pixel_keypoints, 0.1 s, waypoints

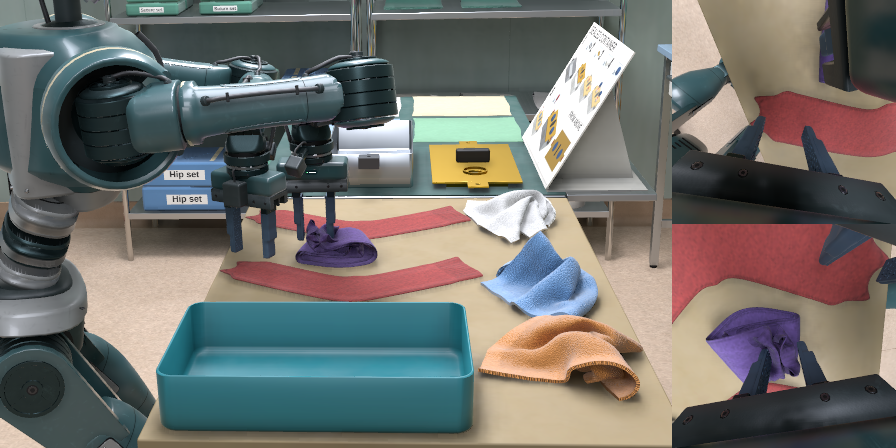R -33 13 1664, 4 95 31, -100 2 7, 36. L -129 35 1591, 4 95 32, 85 14 -50, 51. Base. Camera 576, -3 -95 -32

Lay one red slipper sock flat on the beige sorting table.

R474401500494509500460509500 L411421500 B501500500
